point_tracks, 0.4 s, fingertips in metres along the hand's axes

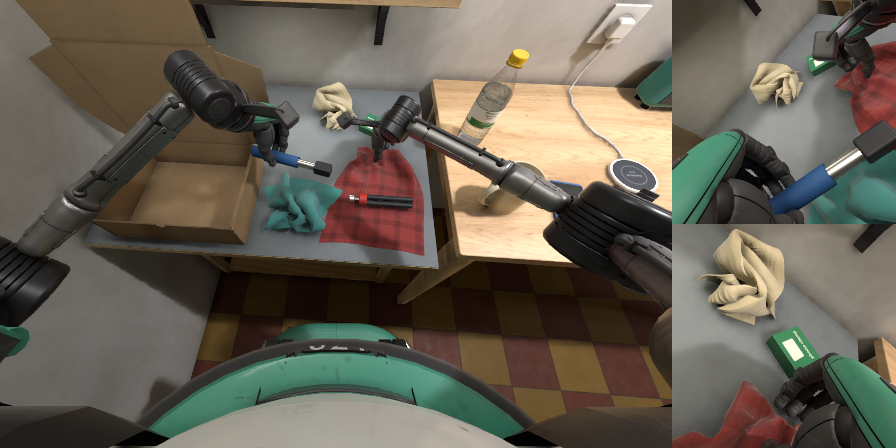R 109 -195 686, -1 45 89, 9 -89 45, 31, tips 15 24 124, 21 70 126, 4 69 125, -13 70 122, -28 72 110. L -123 -142 523, -3 52 85, -30 81 -51, 19, tips 15 -30 125, 21 -63 125, 4 -64 125, -12 -63 121, -28 -61 109. Base. Head 0 55. Camera 541, 0 -45 -89
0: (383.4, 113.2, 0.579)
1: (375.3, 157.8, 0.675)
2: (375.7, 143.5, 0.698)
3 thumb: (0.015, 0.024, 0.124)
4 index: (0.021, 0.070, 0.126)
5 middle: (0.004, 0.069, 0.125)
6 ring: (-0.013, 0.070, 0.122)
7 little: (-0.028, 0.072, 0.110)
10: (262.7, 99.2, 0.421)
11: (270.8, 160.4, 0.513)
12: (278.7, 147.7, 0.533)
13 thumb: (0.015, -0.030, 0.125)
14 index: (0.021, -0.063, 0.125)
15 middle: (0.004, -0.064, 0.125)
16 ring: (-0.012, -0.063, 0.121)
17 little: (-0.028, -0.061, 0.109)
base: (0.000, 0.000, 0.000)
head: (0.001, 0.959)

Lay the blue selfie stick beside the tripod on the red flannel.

0: (384.4, 107.2, 0.562)
1: (376.3, 153.6, 0.659)
2: (376.7, 139.1, 0.681)
5 middle: (0.004, 0.070, 0.126)
6 ring: (-0.013, 0.070, 0.121)
7 little: (-0.027, 0.072, 0.110)
10: (262.6, 99.0, 0.421)
11: (272.4, 157.9, 0.517)
12: (277.3, 150.0, 0.529)
13 thumb: (0.016, -0.050, 0.118)
14 index: (0.021, -0.050, 0.121)
15 middle: (0.004, -0.059, 0.123)
16 ring: (-0.013, -0.060, 0.120)
17 little: (-0.028, -0.060, 0.109)
